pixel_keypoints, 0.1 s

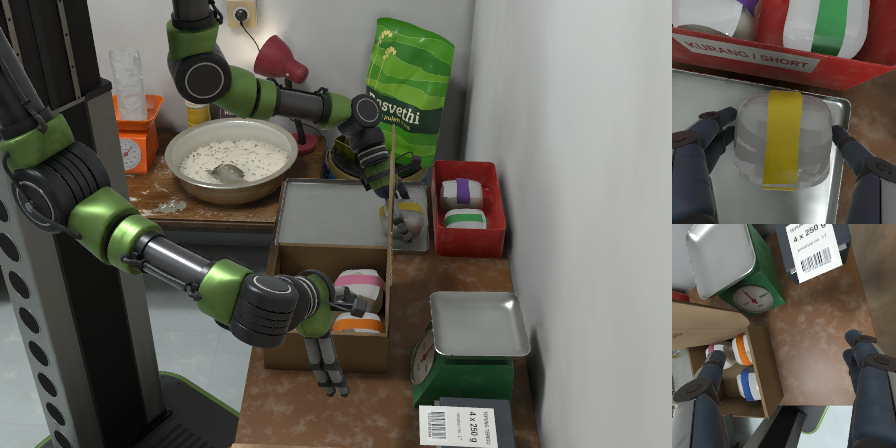R 15 177 1291, 41 56 72, -21 82 -53, 126, tips 0 -75 146, 12 74 147, -12 74 147. L 142 -12 1798, 42 71 56, 3 61 -79, 100, tips 0 59 145, 12 -58 146, -12 -58 147. Base. Camera 1098, 0 -80 -60

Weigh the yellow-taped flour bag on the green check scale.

R475615500i500500500m500500500 L544426500569514502564466498t500492500i500509500m500507500 B500500500
